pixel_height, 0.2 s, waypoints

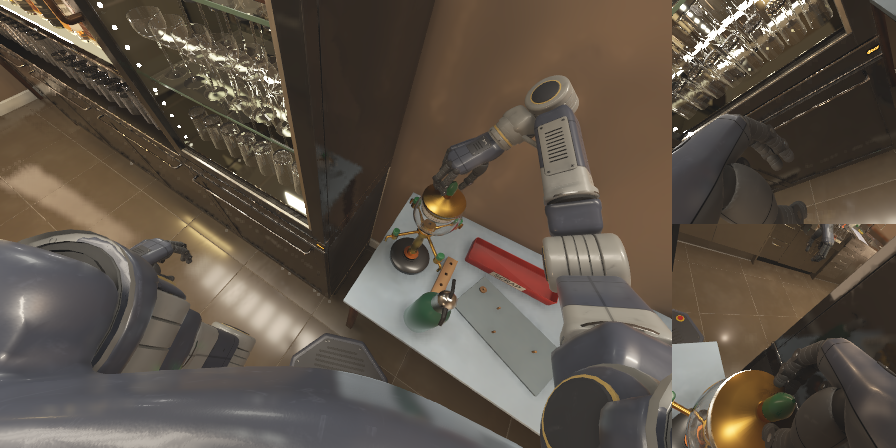R 293 492 393, 0 100 0, -98 0 -19, 37, tips 15 21 124, 24 73 125, 6 73 125, -10 40 66, -22 40 60. L -410 611 223, 0 100 0, -39 0 -92, 41, tips 15 -19 124, 24 -75 126, 6 -74 126, -10 -40 66, -21 -39 59. Base. Head 12 60. Camera 937, 0 86 50, 100 0 0

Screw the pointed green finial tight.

R452186445500500500492t500504501i500496501m500495500r500500500l500500500 L177267325t500500500i500500500r500499500l500500500 B500500500 E501500
